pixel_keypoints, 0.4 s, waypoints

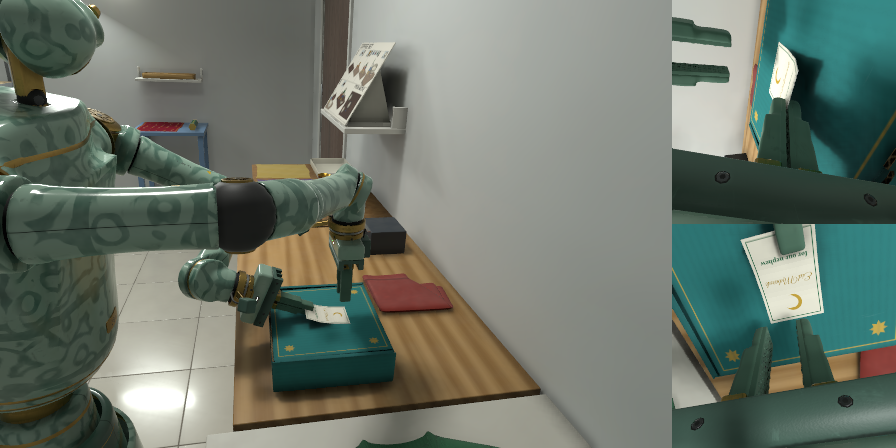R 15 132 869, -3 93 36, -17 -36 92, 23. L -60 169 892, 90 31 32, -40 87 29, 0. Base. Camera 572, 4 -93 -37

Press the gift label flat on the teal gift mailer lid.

R508514512508606512504589511 L412603502468629501471621503 B500500500
